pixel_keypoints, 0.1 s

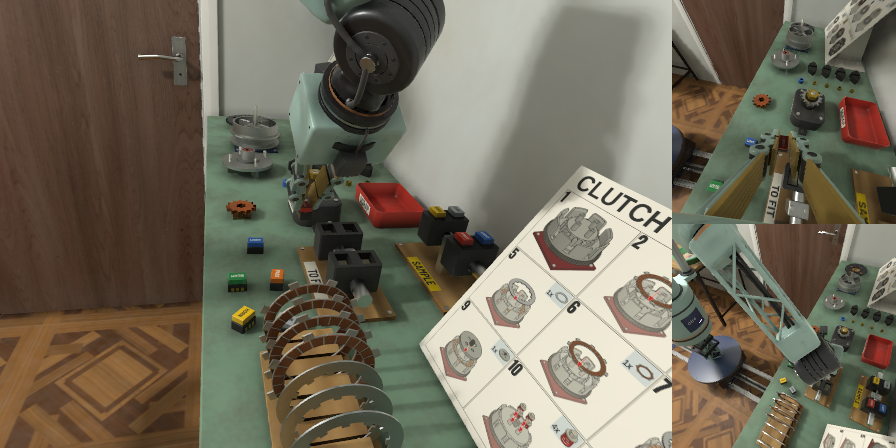R -48 -47 693, -29 39 87, 93 -7 35, 17. Camera 403, 11 -88 -47

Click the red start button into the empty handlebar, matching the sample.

R491374446472442463485443450
